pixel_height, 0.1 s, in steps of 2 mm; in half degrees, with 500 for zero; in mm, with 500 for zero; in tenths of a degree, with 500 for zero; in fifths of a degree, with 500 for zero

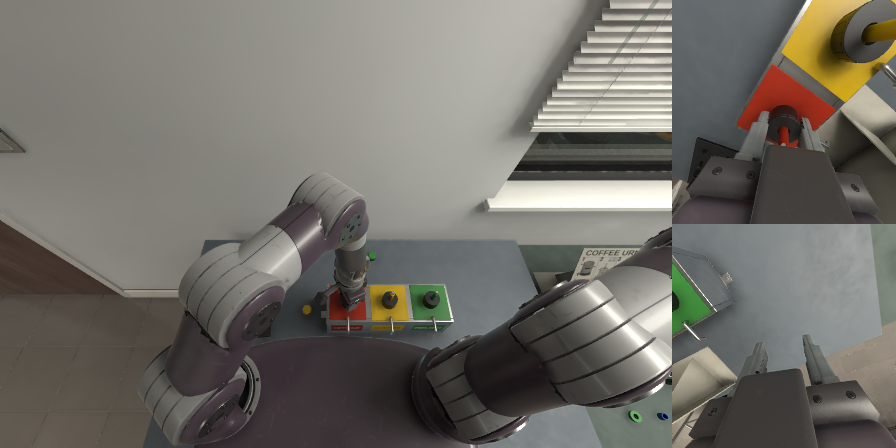R 439 750 164, 1 100 1, 96 0 -28, 52. L 33 815 305, -1 100 -1, 41 0 -91, 43. Base. Head 0 55. Camera 1734, 0 82 57, 100 0 0

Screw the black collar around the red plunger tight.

R515345492500500500500 L348298460500526499496 B500500500 E501500
